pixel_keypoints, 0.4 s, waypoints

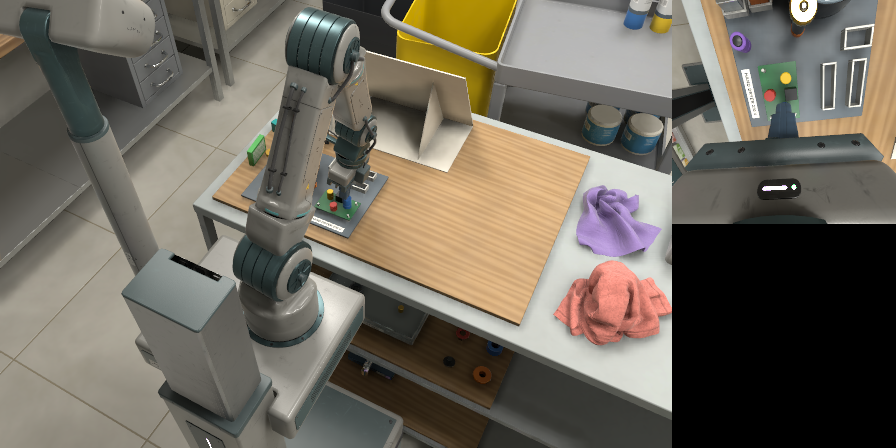R 20 -72 1494, -9 58 81, 50 -67 54, 0. Base. Camera 1180, -3 -64 -77

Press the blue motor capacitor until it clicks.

R513410509504464507511454510 B500500500
